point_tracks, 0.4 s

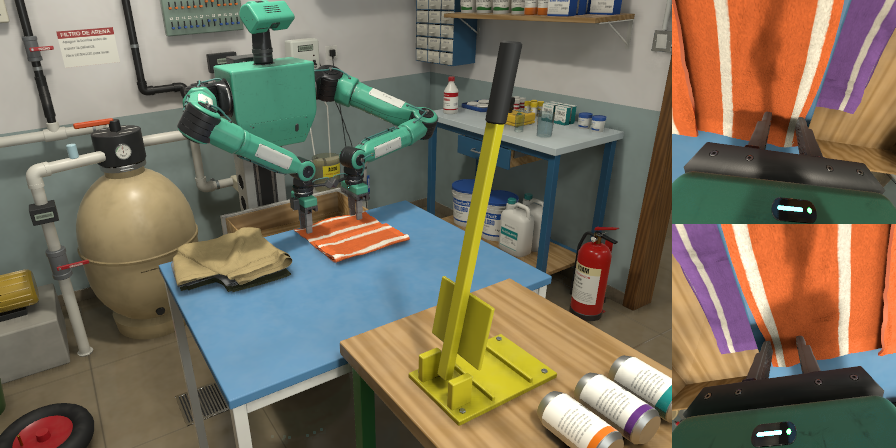R -101 11 1828, 5 91 41, 47 34 -81, 36. L 71 -35 1910, 6 91 41, -48 -33 81, 36. Base. Camera 1586, -5 -91 -41
0: (302.6, 193.4, 1.779)
1: (301.7, 223.5, 1.851)
2: (308.7, 229.2, 1.805)
10: (353.1, 181.3, 1.861)
11: (350.9, 210.7, 1.933)
12: (358.9, 215.6, 1.887)
base: (0.000, 0.000, 0.000)

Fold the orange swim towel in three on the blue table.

0: (302.4, 193.8, 1.781)
1: (301.9, 224.2, 1.850)
2: (308.1, 229.2, 1.809)
10: (353.4, 182.3, 1.863)
11: (351.6, 211.8, 1.932)
12: (358.7, 216.3, 1.892)
